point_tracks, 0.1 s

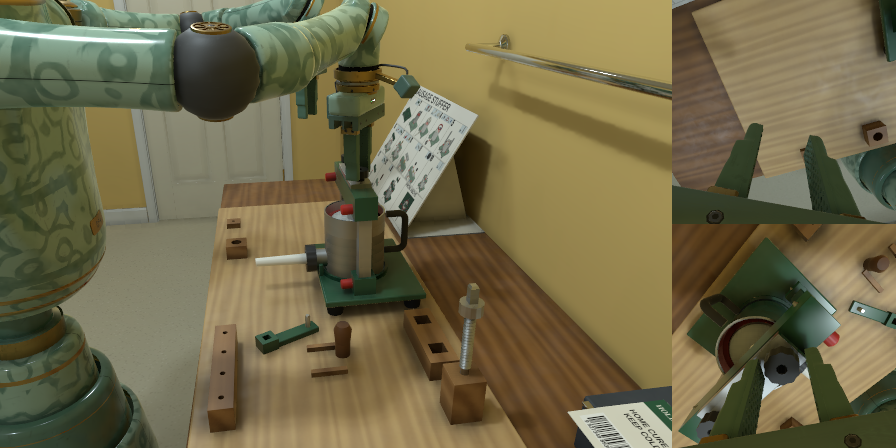R 35 -86 821, 2 92 40, -41 37 -83, 35. L -61 -241 1120, 1 92 39, -38 37 -85, 36. Base. Camera 485, -1 -92 -39
0: (356.8, 89.4, 0.774)
1: (363.7, 162.8, 0.844)
2: (350.4, 172.8, 0.798)
10: (304.6, 50.7, 1.072)
11: (300.7, 112.3, 1.096)
12: (311.9, 107.5, 1.143)
base: (0.000, 0.000, 0.000)

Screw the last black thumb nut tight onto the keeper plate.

0: (357.2, 90.0, 0.774)
1: (356.2, 162.9, 0.847)
2: (358.9, 173.6, 0.797)
